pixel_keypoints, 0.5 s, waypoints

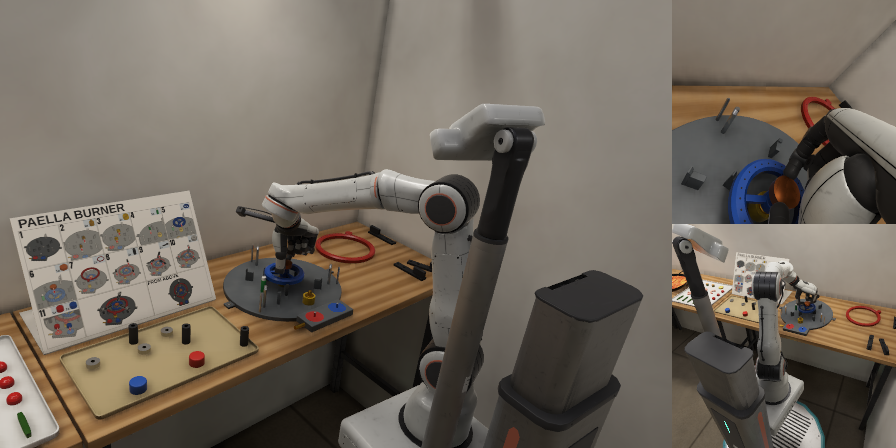R -143 122 1456, -10 90 42, 23 -39 89, 18, tips 24 39 154, 24 93 156, 9 64 89, -14 61 79, -31 60 72. Base. Camera 760, 12 -91 -39

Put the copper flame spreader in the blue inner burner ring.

R451512503447571508450565498t501509497i501492497m500500500r500500500l501500500 B500500500
